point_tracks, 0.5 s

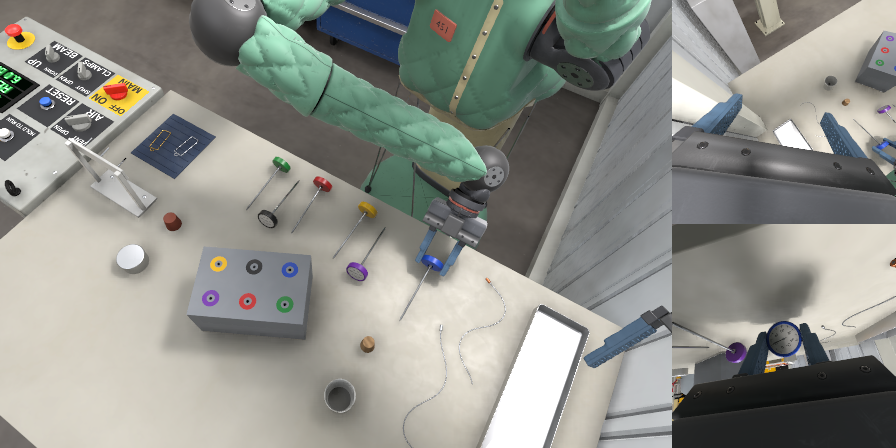R 195 78 870, -38 86 34, 85 47 -24, 43. L 303 187 430, -64 65 39, -26 -67 69, 110. Camera 834, 2 -48 -88
0: (459.8, 210.0, 0.829)
1: (417.4, 254.2, 0.877)
2: (445.8, 269.6, 0.862)
10: (762.8, 345.3, 0.383)
11: (594.1, 353.1, 0.475)
12: (692.7, 481.4, 0.386)

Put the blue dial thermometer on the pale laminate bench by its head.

0: (457.5, 213.8, 0.844)
1: (418.0, 258.2, 0.891)
2: (441.6, 271.1, 0.878)
10: (762.9, 344.4, 0.383)
11: (594.3, 352.5, 0.475)
12: (693.0, 480.6, 0.386)
